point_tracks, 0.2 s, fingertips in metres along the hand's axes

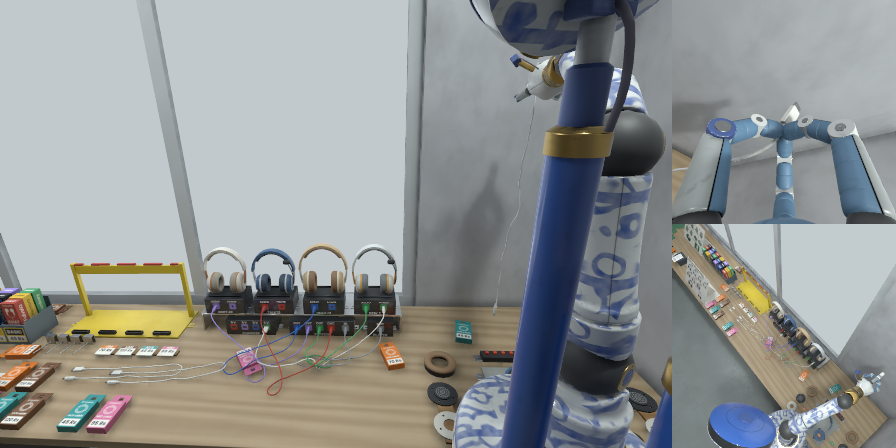R 527 -358 942, 20 -13 97, 85 -46 -24, 0, tips 0 -10 133, 5 3 131, -7 5 133. Base. Camera 784, -4 -94 -33
0: (549.8, 76.9, 0.826)
1: (528.5, 91.4, 0.945)
2: (536.1, 87.1, 0.940)
3 thumb: (0.000, -0.010, 0.133)
4 index: (0.005, 0.003, 0.131)
5 middle: (-0.007, 0.005, 0.133)
base: (0.000, 0.000, 0.000)

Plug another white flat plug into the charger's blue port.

0: (554.7, 56.4, 0.811)
1: (532.9, 73.6, 0.929)
2: (540.4, 69.3, 0.925)
3 thumb: (0.000, -0.005, 0.130)
4 index: (0.001, 0.001, 0.128)
5 middle: (-0.001, 0.001, 0.128)
